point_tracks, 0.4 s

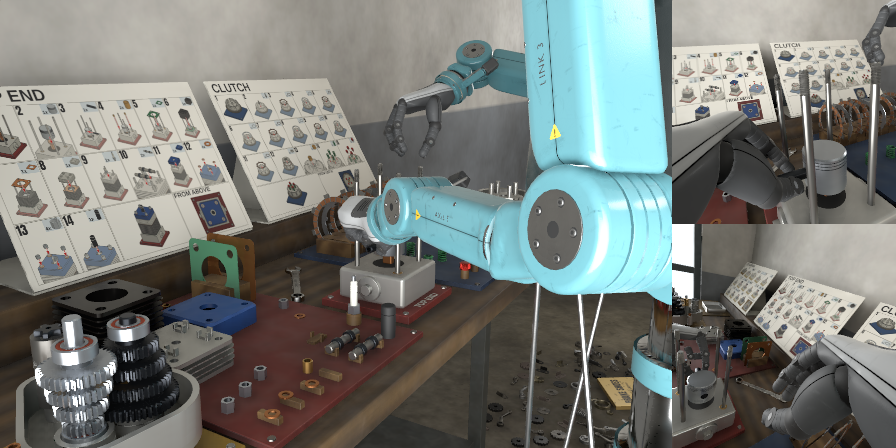R 135 -132 1097, -13 95 -27, -98 -16 -9, 21, tips 15 29 125, 21 65 125, 4 65 125. L 56 32 929, 18 55 82, 79 42 -45, 1, tips 16 -36 125, 16 -58 126, 7 -45 64. Base. Camera 340, -1 -97 -23
0: (418.3, 85.8, 1.130)
1: (423.5, 149.2, 1.099)
2: (400.7, 145.3, 1.095)
3: (0.015, 0.029, 0.125)
4: (0.021, 0.065, 0.125)
5: (0.004, 0.065, 0.125)
10: (361.0, 197.2, 0.831)
11: (378.5, 247.7, 0.924)
12: (367.1, 241.6, 0.933)
13: (0.016, -0.036, 0.125)
14: (0.016, -0.058, 0.126)
15: (0.007, -0.045, 0.064)
base: (0.000, 0.000, 0.000)

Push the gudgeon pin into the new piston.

0: (418.2, 85.8, 1.130)
1: (423.4, 149.2, 1.099)
2: (400.7, 145.3, 1.095)
3: (0.016, 0.029, 0.124)
10: (365.3, 195.9, 0.839)
11: (382.0, 246.0, 0.932)
12: (371.0, 240.2, 0.941)
13: (0.017, -0.043, 0.123)
14: (0.017, -0.050, 0.123)
